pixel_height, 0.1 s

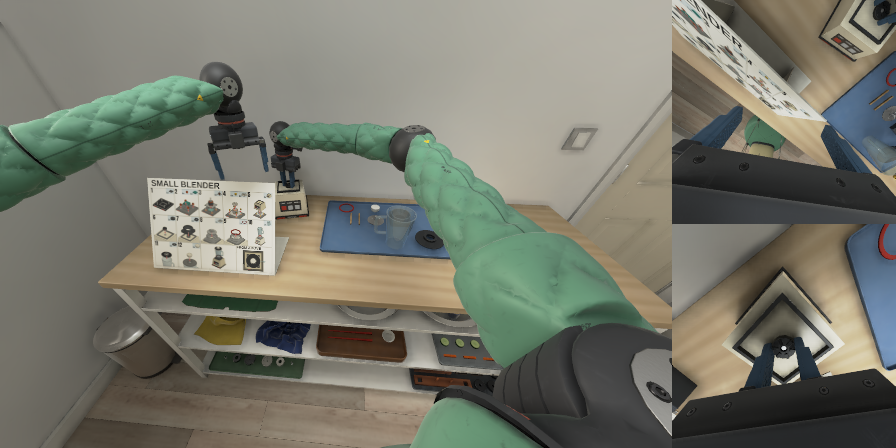R -203 462 869, 0 100 0, 92 0 -39, 29. L -261 276 597, 0 100 0, 91 0 42, 110. Base. Camera 596, 0 62 79, 100 0 0

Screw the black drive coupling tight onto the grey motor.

R288183134500557500497 L243170320500500500500 B500500500
